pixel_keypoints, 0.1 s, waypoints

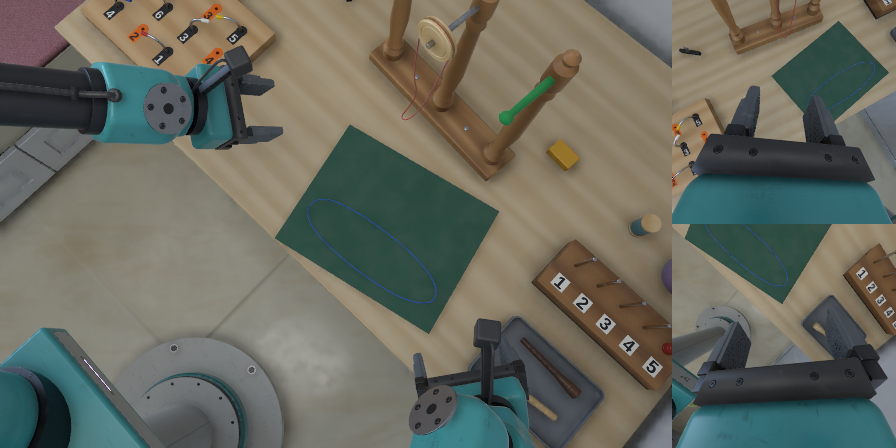R 156 172 667, 1 -34 94, 98 -20 -8, 94. L -98 -154 738, 74 -9 66, 19 98 -7, 55. Camera 933, 0 -22 -98

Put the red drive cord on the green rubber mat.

R649808500 L380325513464359508452289509
